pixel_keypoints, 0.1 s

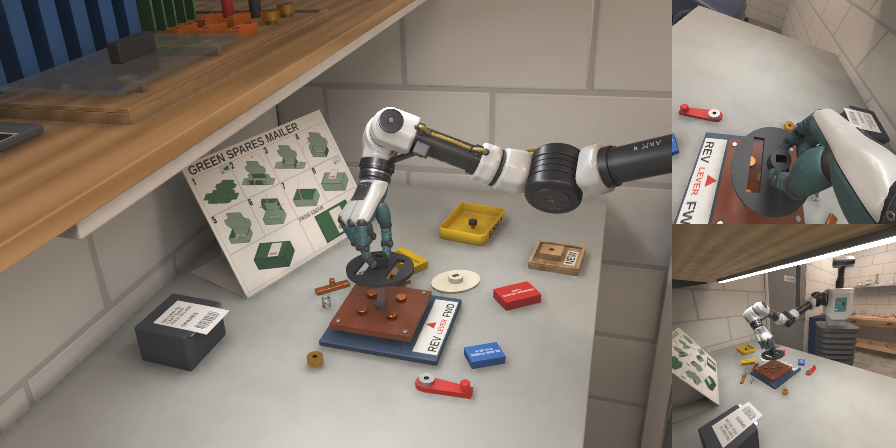R 77 59 1243, 26 94 24, -68 35 -65, 13, tips 16 28 124, 16 66 126, 6 45 63, -10 43 56, -22 42 51. Base. Camera 1620, -8 -89 -45

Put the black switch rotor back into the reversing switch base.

R525465505545554502538560508t503523493i502477492m500500500r500499500l500500500 B500500500
